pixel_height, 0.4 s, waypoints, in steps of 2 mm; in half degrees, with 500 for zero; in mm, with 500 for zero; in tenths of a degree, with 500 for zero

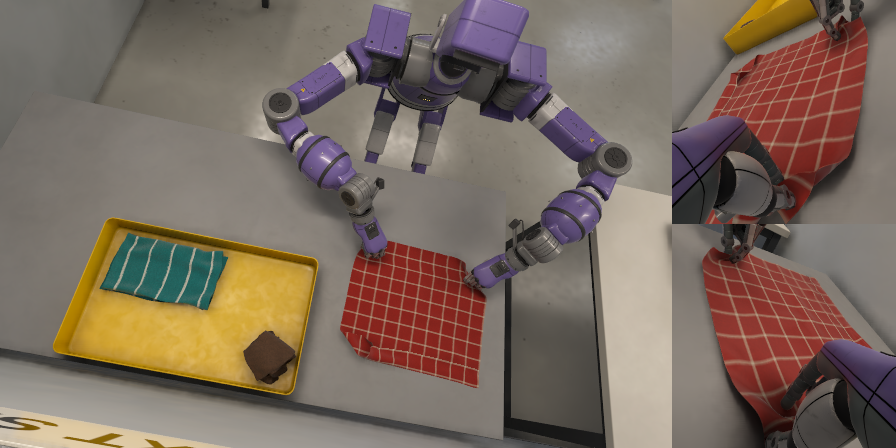R 224 1066 351, 0 100 1, 54 1 -84, 10, tips 15 35 125, 16 77 126, 7 43 74, -10 40 66. L 524 1068 268, 0 100 0, 87 0 49, 0, tips 16 -52 123, 15 -64 124, 7 -45 64, -10 -43 56. Base. Camera 1882, 11 93 36, 99 -12 0

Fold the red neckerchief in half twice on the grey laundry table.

R368246405501500501493t500507500i499500500m500500500r500500499 L472277405501500499501t501481490i503520493m500500499r500500500 B500500500
